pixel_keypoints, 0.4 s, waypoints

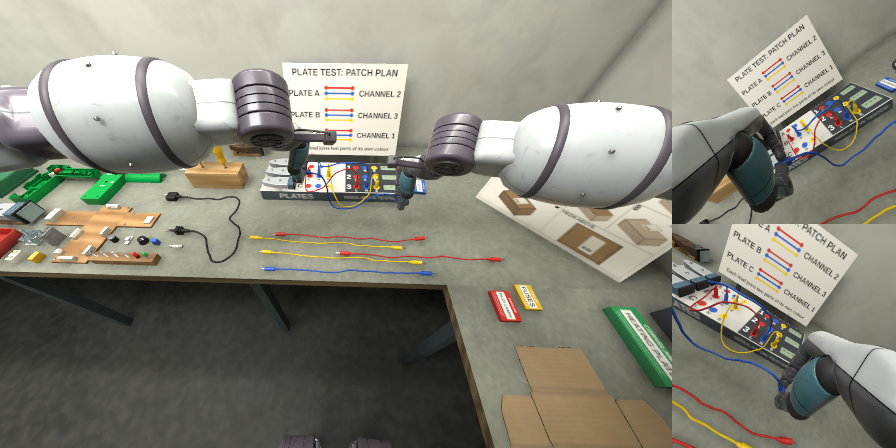R 183 -67 632, -3 69 72, 6 -72 69, 0, tips 21 43 153, 25 69 155, 9 56 78. L -89 -130 577, -4 57 82, -3 82 -58, 0, tips 24 -44 133, 28 -68 135, 9 -56 79. Base. Camera 1353, 0 -63 -78

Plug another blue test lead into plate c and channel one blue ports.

R558390441540456436538446447t503516495i502484494m500500500 L429431657t502489495i503512493m500500500 B500500500
